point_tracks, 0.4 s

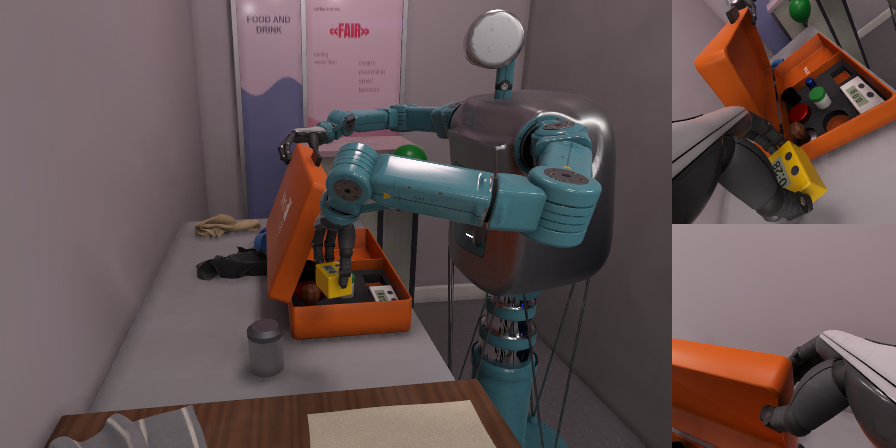R -105 -170 1340, -16 86 -49, -93 -30 -23, 33, tips 16 22 124, 21 70 125, 4 70 125. L -2 81 860, 0 95 32, 39 29 -87, 57, tips 14 -10 125, 21 -82 125, 4 -82 125. Base. Camera 1340, 0 -95 -31
0: (304.4, 125.9, 1.400)
1: (305.4, 162.9, 1.347)
2: (286.9, 156.5, 1.334)
3: (0.016, 0.022, 0.124)
4: (0.021, 0.070, 0.125)
5: (0.004, 0.070, 0.125)
10: (333.8, 203.5, 0.822)
11: (343.0, 278.8, 0.827)
12: (325.6, 262.1, 0.894)
13: (0.014, -0.010, 0.125)
14: (0.021, -0.082, 0.125)
15: (0.004, -0.082, 0.125)
base: (0.000, 0.000, 0.000)

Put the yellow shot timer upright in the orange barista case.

0: (285.5, 122.2, 1.390)
1: (289.2, 158.8, 1.338)
2: (275.0, 156.6, 1.331)
3: (0.015, 0.031, 0.122)
4: (0.021, 0.064, 0.124)
5: (0.004, 0.067, 0.124)
10: (333.6, 203.2, 0.822)
11: (341.1, 276.7, 0.834)
12: (327.1, 263.3, 0.888)
13: (0.014, -0.027, 0.123)
14: (0.021, -0.072, 0.124)
15: (0.004, -0.074, 0.124)
